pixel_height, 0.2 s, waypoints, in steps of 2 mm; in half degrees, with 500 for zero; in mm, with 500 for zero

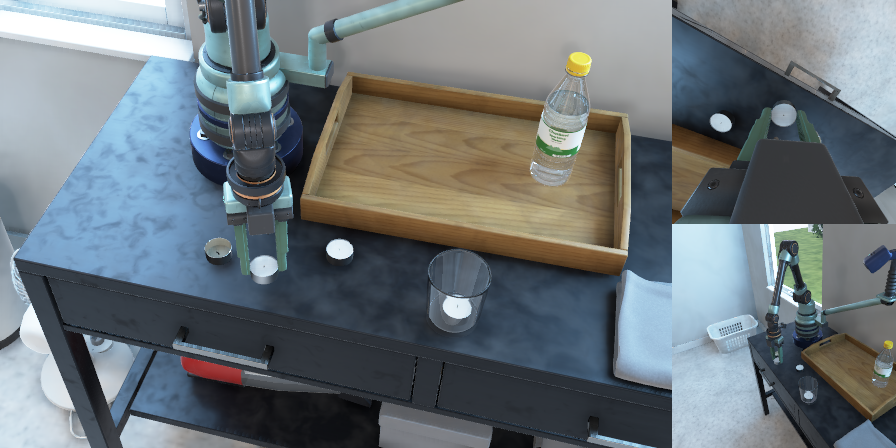R -89 863 733, 0 100 -1, -99 0 -15, 37. Camera 1673, 1 73 68, 100 -1 0

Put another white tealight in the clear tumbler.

R270241427500495500494
